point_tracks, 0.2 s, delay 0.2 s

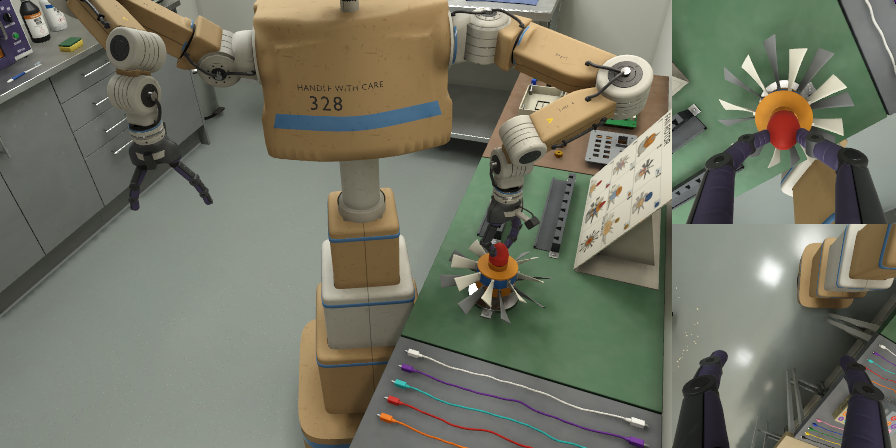R -329 -45 1109, 8 77 63, 100 -8 -3, 126, tips 0 -74 146, 0 74 147. L 374 54 1268, 9 77 64, -83 41 -38, 25, tips 0 20 145, 0 -22 146. Base. Camera 1809, -8 -77 -63
0: (152.8, 148.9, 1.033)
1: (134.0, 203.1, 1.112)
2: (206.3, 197.4, 1.107)
3: (0.000, -0.074, 0.146)
4: (0.000, 0.074, 0.147)
10: (504.6, 205.4, 1.192)
11: (491.8, 251.0, 1.260)
12: (506.0, 242.6, 1.277)
13: (0.000, 0.020, 0.145)
14: (0.000, -0.022, 0.146)
base: (0.000, 0.000, 0.000)

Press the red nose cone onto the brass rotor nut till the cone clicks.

0: (152.6, 149.0, 1.033)
1: (133.7, 203.2, 1.112)
2: (206.1, 197.5, 1.107)
10: (503.6, 209.4, 1.199)
11: (493.2, 253.1, 1.270)
12: (502.7, 247.4, 1.281)
13: (0.000, -0.009, 0.129)
14: (0.000, 0.023, 0.120)
